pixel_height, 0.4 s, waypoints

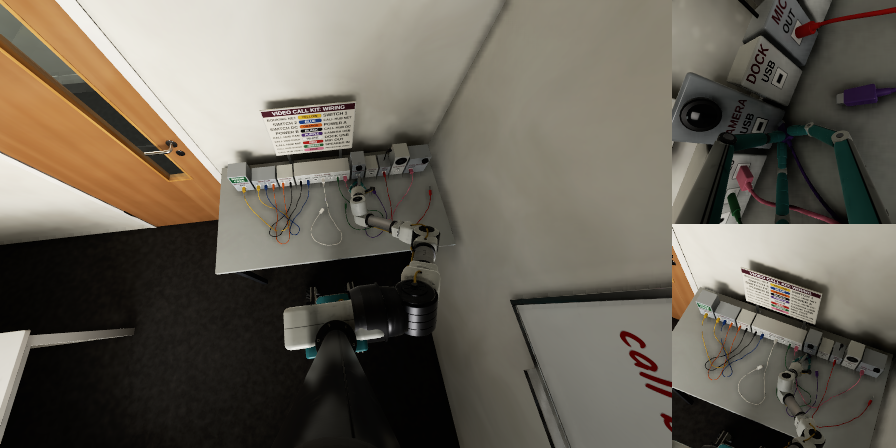R 127 1189 724, 7 58 81, -5 81 -58, 7, tips 0 -4 196, 13 4 199, -12 3 199. Base. Camera 1202, 0 93 36, 100 0 0

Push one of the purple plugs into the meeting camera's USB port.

R357180030499500501496t500509497i478491492m521491491 B500499500
